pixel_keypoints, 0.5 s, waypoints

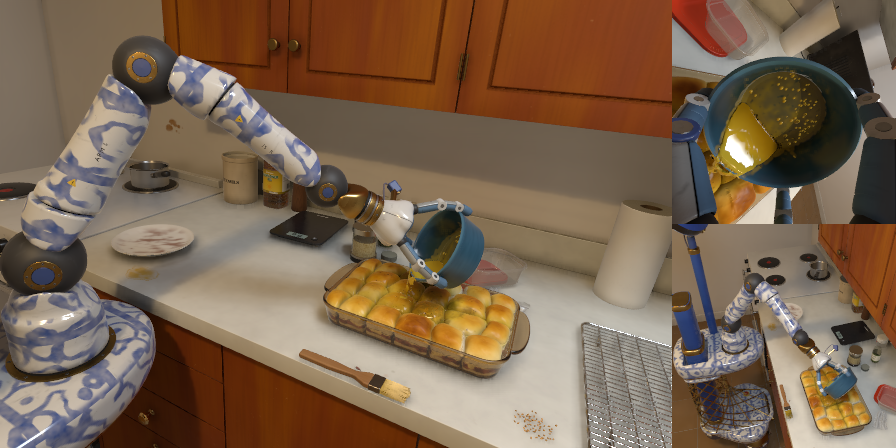R 199 43 788, 86 43 27, 34 -9 -94, 142, tips 0 -84 144, 71 39 145, -71 39 145. Camera 486, 7 -93 -37

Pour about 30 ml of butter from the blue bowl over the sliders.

R548493502582535495626528506t500541507i465470505m534475506
